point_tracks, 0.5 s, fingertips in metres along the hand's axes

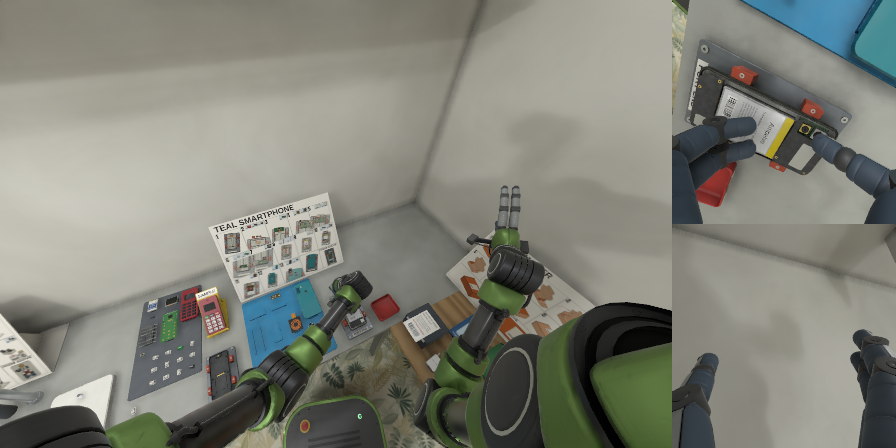R 470 -40 627, 34 -81 48, -34 -58 -74, 126, tips 0 -75 146, 12 74 147, -12 74 147. L 34 329 925, 6 72 70, -71 -46 53, 47, tips 0 33 130, 12 -32 131, -12 -32 131. Base. Camera 1707, 0 -68 -73
0: (504.0, 245.4, 0.569)
1: (497.5, 223.8, 0.681)
2: (509.1, 190.7, 0.573)
3 thumb: (0.000, -0.075, 0.146)
4 index: (0.012, 0.074, 0.147)
5 middle: (-0.012, 0.074, 0.147)
10: (342.2, 287.6, 0.841)
11: (337.4, 297.4, 0.942)
12: (349.3, 308.0, 0.907)
13 thumb: (0.000, 0.033, 0.130)
14 index: (0.012, -0.032, 0.131)
15 middle: (-0.012, -0.032, 0.131)
base: (0.000, 0.000, 0.000)

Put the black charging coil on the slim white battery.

0: (503.9, 245.3, 0.569)
1: (497.5, 223.8, 0.681)
2: (508.9, 190.7, 0.573)
10: (331.6, 292.4, 0.829)
11: (325.4, 306.8, 0.915)
12: (341.7, 304.7, 0.917)
14 index: (0.012, -0.031, 0.131)
15 middle: (-0.012, -0.031, 0.131)
